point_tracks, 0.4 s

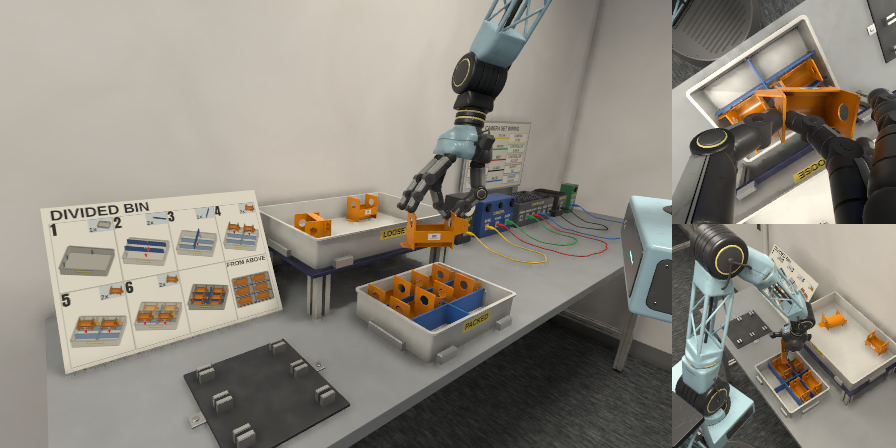R 246 -30 790, -17 98 10, -98 -16 -10, 0, tips 0 -12 175, 30 95 177, 0 8 178, -30 98 175. Camera 454, 4 -96 -28
0: (461.9, 152.9, 0.778)
1: (454.7, 209.9, 0.791)
2: (445.7, 208.3, 0.789)
3: (0.000, -0.012, 0.175)
4: (0.030, 0.095, 0.177)
5: (0.000, 0.008, 0.178)
6: (-0.030, 0.098, 0.175)

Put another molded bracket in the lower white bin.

0: (461.9, 198.4, 0.753)
1: (460.3, 256.9, 0.764)
2: (454.0, 257.1, 0.753)
3: (0.000, 0.000, 0.169)
4: (0.030, 0.095, 0.176)
5: (0.000, -0.013, 0.167)
